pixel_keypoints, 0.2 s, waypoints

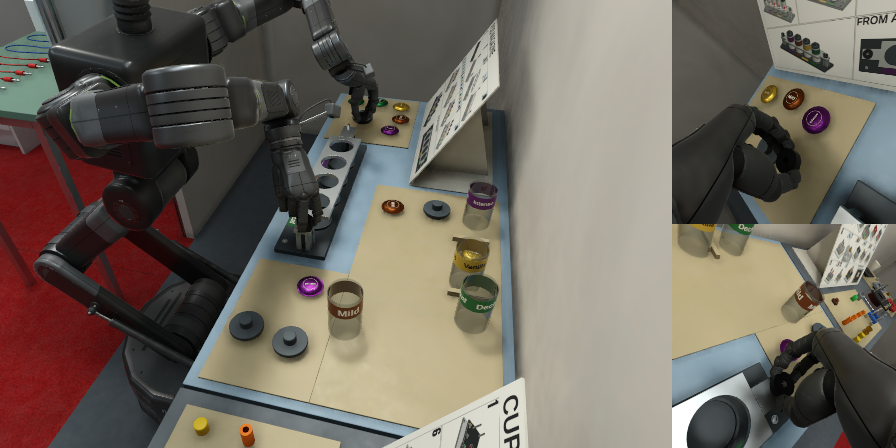R -57 -11 915, 1 76 65, 33 61 -72, 16, tips 5 30 123, 27 58 124, -1 64 124, -10 43 56, -22 41 51. L 72 -291 1270, 0 76 65, -69 47 -55, 23, tips 15 -26 124, 24 -64 125, 7 -65 126, -10 -42 56, -22 -42 51. Base. Camera 660, 0 -76 -65

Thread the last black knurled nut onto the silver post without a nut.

R465410498467483493470494504t523540480i493479489m506478488r500500500l501499501 L527270500522338503529332496t501484496i499507498m500508497r500501500l501501501 B500500500
